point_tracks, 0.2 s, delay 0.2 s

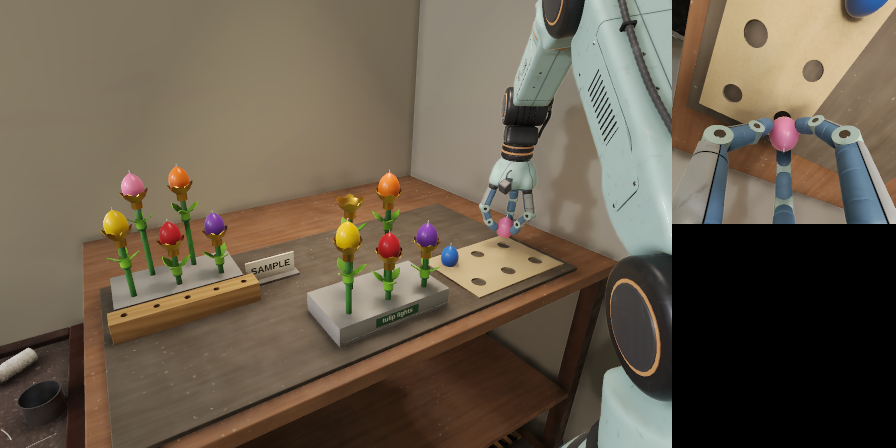R 370 1 921, 2 91 41, -48 -35 80, 30, tips 0 -22 146, 20 11 146, -20 11 146. Base. Camera 452, -2 -91 -41
0: (513.1, 170.5, 0.871)
1: (514.0, 227.5, 0.901)
2: (495.7, 219.5, 0.941)
3: (0.000, -0.022, 0.146)
4: (0.020, 0.011, 0.146)
5: (-0.020, 0.011, 0.146)
base: (0.000, 0.000, 0.000)

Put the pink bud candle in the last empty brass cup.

0: (497.6, 139.9, 0.812)
1: (496.2, 200.8, 0.848)
2: (483.0, 195.6, 0.875)
3: (0.000, -0.015, 0.143)
4: (0.010, 0.006, 0.142)
5: (-0.010, 0.006, 0.141)
